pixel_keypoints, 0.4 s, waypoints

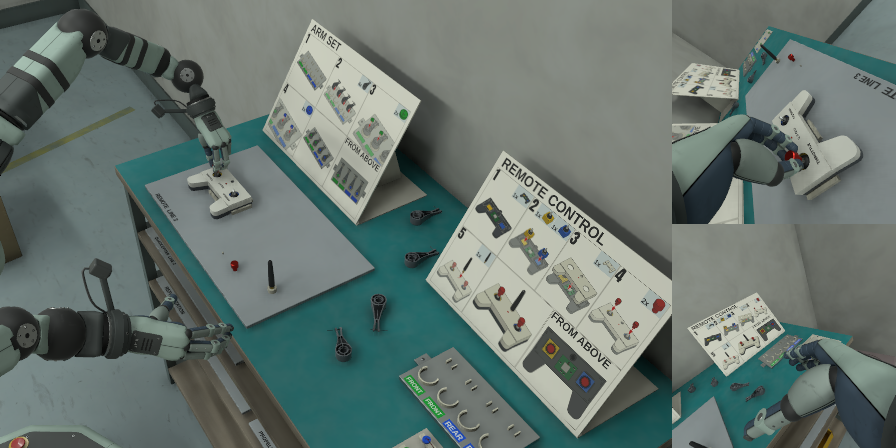R -198 132 1114, 42 -23 88, 85 43 -29, 81, tips 13 -10 103, 18 89 104, 3 90 105, -11 90 102. L -269 -133 1721, 0 75 66, -65 -50 57, 7, tips 14 -31 104, 21 -50 105, 5 -50 105, -8 -36 47. Base. Camera 1099, 0 -75 -66

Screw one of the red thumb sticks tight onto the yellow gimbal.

R311680500 L374343500375405501383415499t500502500i501499500m500499500r500500500 B500500500
